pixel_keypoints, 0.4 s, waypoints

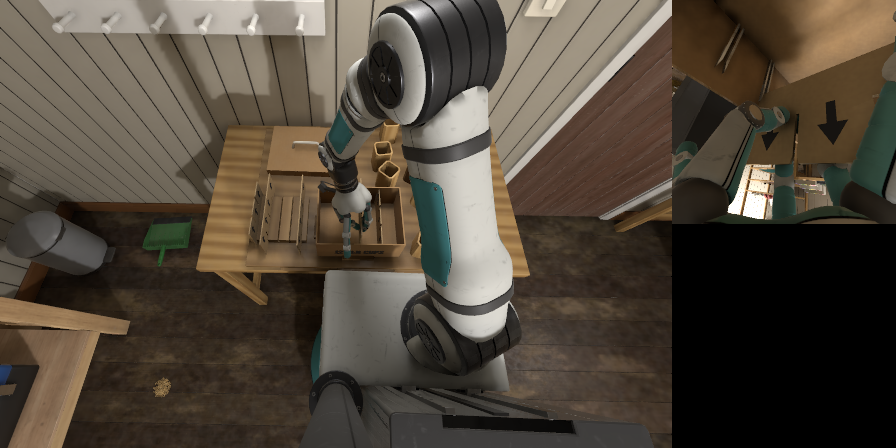R 68 6 844, 26 68 68, 96 -16 -21, 1, tips 0 -4 144, 111 -36 130, 6 8 148, -6 9 148, -104 -33 136. Base. Camera 902, 0 -42 -91

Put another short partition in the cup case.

R513465538520509534524508537t500514490i500500500m493488492r507488492l500500500 B500500500
